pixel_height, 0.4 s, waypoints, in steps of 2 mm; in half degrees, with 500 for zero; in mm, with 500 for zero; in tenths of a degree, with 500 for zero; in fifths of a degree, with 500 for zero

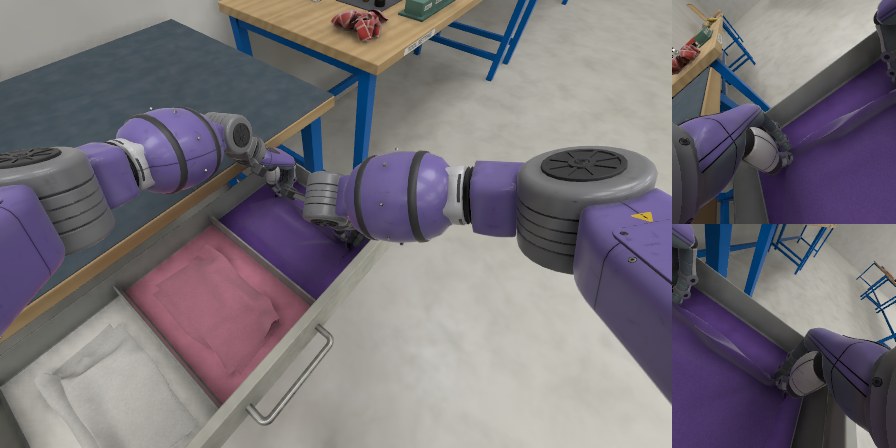R 22 552 362, -9 99 -10, 61 14 78, 0, tips 16 44 123, 22 53 127, 3 50 125, -12 47 122. L -133 552 492, -9 99 -11, -65 -14 -75, 0, tips 18 -44 122, 22 -58 125, 4 -53 123, -13 -52 122. Base. Head 6 54. Camera 1278, 0 81 58, 100 0 0

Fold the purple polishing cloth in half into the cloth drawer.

R345235363500500500500t502520491i498482492m501493496r500500500 L280190363503500498500t498500499i499501499m500492502r500491500 B500500500
